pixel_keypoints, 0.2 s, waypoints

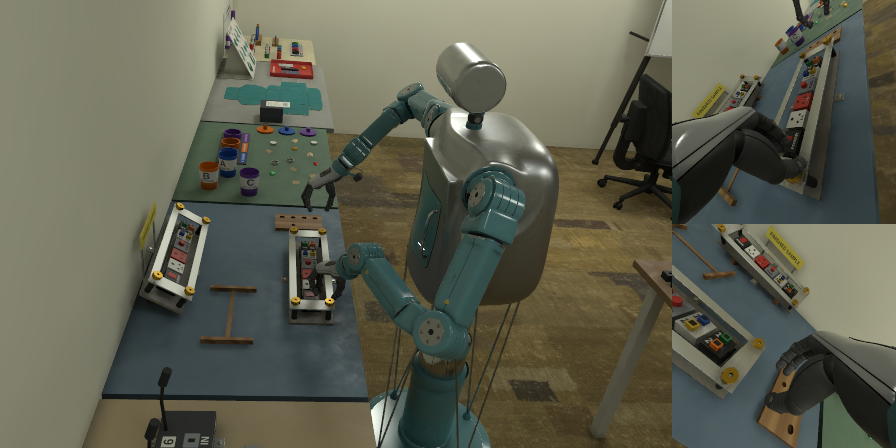R -56 -55 1932, -9 87 49, -99 -5 -11, 38, tips 15 20 124, 24 73 126, 7 73 126. L -25 188 1600, -14 83 54, 74 45 -50, 28, tips 27 -30 123, 21 -73 125, 4 -73 125. Base. Camera 1023, 9 -87 -49

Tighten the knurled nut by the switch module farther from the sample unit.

R485423499492474500471473499t500500500i500500500m500500500 L486551496488614494471597498t487514501i499499500m500500500 B500500500
